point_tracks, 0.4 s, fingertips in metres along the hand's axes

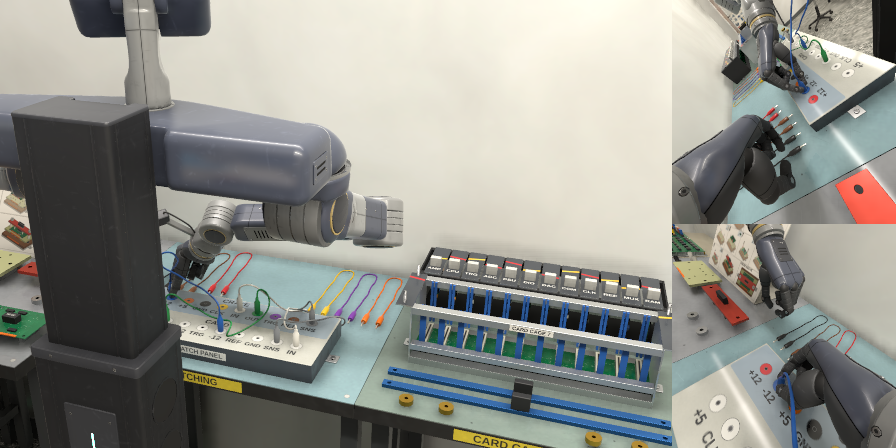R -341 135 1526, -42 88 24, -20 -34 92, 0, tips 12 39 124, 17 57 125, 6 45 63, -10 43 56, -22 42 51. L -441 72 1642, -1 92 39, -95 -14 29, 6, tips 17 -32 106, 18 -62 108, 6 -44 74, -10 -40 66, -22 -40 59. Base. Camera 787, 1 -92 -39
0: (192.7, 237.6, 1.498)
1: (171.2, 290.0, 1.517)
2: (171.3, 285.9, 1.535)
3 thumb: (0.012, 0.039, 0.124)
4 index: (0.017, 0.057, 0.125)
5 middle: (0.006, 0.045, 0.063)
6 ring: (-0.010, 0.043, 0.056)
7 little: (-0.022, 0.042, 0.051)
10: (133.1, 205.4, 1.594)
11: (133.1, 254.3, 1.645)
12: (143.2, 256.0, 1.638)
13 thumb: (0.017, -0.032, 0.106)
14 index: (0.018, -0.062, 0.108)
15 middle: (0.006, -0.044, 0.074)
16 ring: (-0.010, -0.040, 0.066)
17 little: (-0.022, -0.040, 0.059)
base: (0.000, 0.000, 0.000)

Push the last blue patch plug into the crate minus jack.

0: (192.9, 238.0, 1.499)
1: (171.4, 291.6, 1.512)
2: (171.6, 284.8, 1.543)
3 thumb: (0.016, 0.026, 0.124)
4 index: (0.015, 0.067, 0.125)
5 middle: (0.007, 0.044, 0.071)
6 ring: (-0.010, 0.041, 0.065)
7 little: (-0.021, 0.040, 0.060)
10: (133.0, 205.2, 1.595)
11: (133.1, 254.1, 1.646)
12: (143.1, 255.8, 1.638)
14 index: (0.018, -0.061, 0.108)
17 little: (-0.021, -0.040, 0.059)
